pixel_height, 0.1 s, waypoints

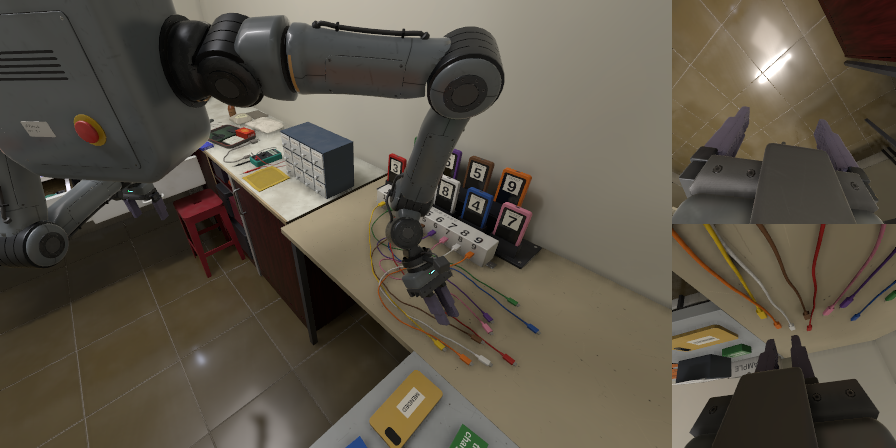R 215 595 411, 43 73 -53, 80 -4 60, 22. L -662 587 840, 0 100 0, 98 0 -19, 94. Base. Camera 672, -3 62 78, 100 5 0

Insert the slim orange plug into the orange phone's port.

R452330063493488501500 L149213085 B500500500
